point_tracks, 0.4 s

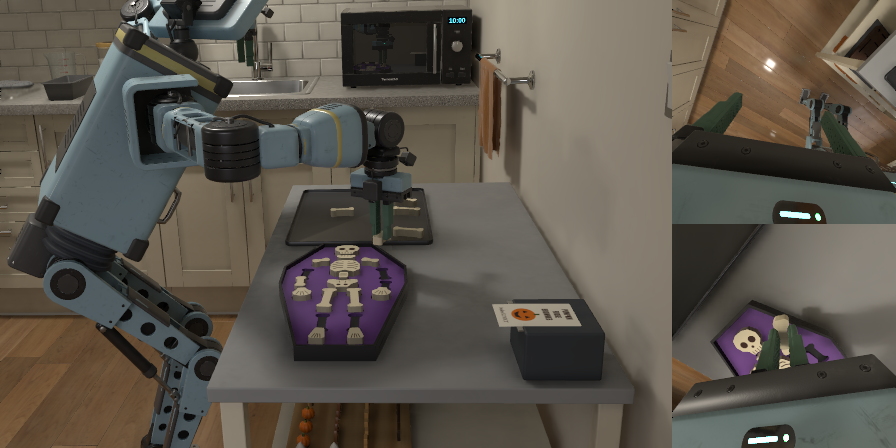R 91 16 1511, 3 95 31, 86 13 -50, 13. L -269 -487 2272, 3 95 31, 32 28 -91, 110. Base. Camera 555, -3 -95 -31
0: (379.8, 172.3, 1.473)
1: (373.4, 229.9, 1.519)
2: (388.2, 232.2, 1.503)
10: (241.9, 17.6, 2.235)
11: (249.4, 61.3, 2.213)
12: (240.3, 57.4, 2.331)
base: (0.000, 0.000, 0.000)

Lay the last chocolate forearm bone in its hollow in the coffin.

0: (382.4, 186.3, 1.378)
1: (375.3, 248.1, 1.419)
2: (390.6, 249.4, 1.411)
10: (241.9, 17.6, 2.235)
11: (249.4, 61.4, 2.213)
12: (240.3, 57.4, 2.331)
